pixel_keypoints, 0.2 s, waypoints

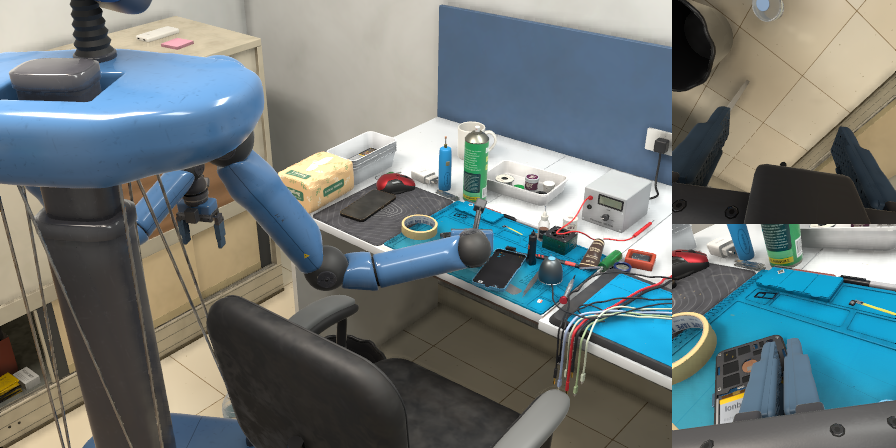R 324 26 1969, 13 -12 98, 99 2 -13, 9. L -355 44 2193, 8 86 50, -95 -9 31, 94. Base. Camera 1774, -4 -87 -49

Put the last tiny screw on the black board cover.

R634525500625514500640515500 L361465500 B500500500
